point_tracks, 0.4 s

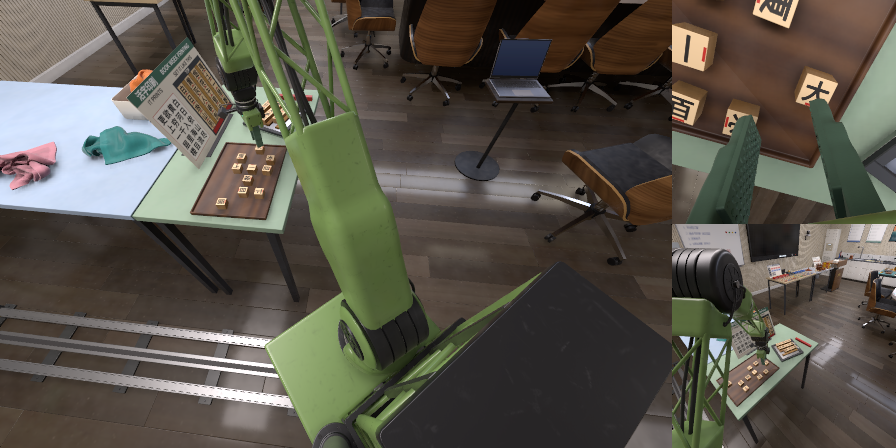R -278 -291 930, 0 57 82, -49 -72 49, 37. Base. Camera 669, 0 -57 -82
0: (247.8, 110.3, 0.831)
1: (259.9, 145.9, 0.916)
2: (254.4, 136.9, 0.944)
base: (0.000, 0.000, 0.000)

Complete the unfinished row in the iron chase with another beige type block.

0: (237.2, 129.1, 0.780)
1: (248.8, 165.7, 0.863)
2: (247.5, 154.5, 0.894)
